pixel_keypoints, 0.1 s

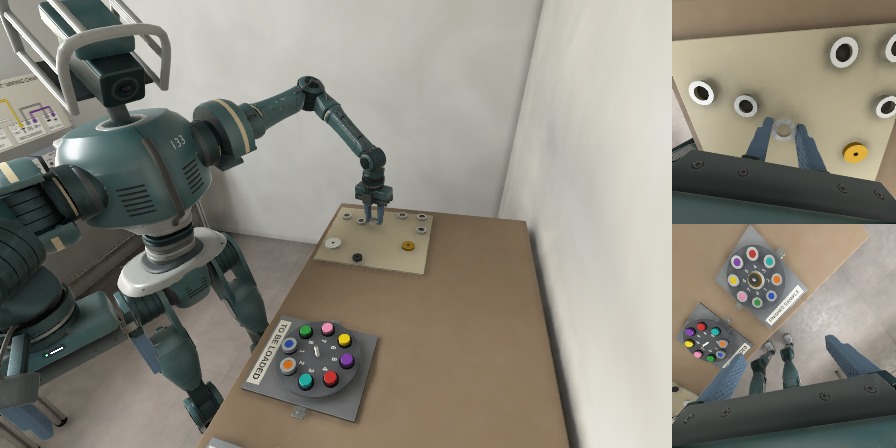R -283 203 417, 9 82 57, -78 41 -47, 110. L 126 -17 1129, 9 82 56, 82 26 -51, 32. Base. Camera 1542, -9 -82 -56

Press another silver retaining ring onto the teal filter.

R211653500 L534436462541490467529485463 B500500500
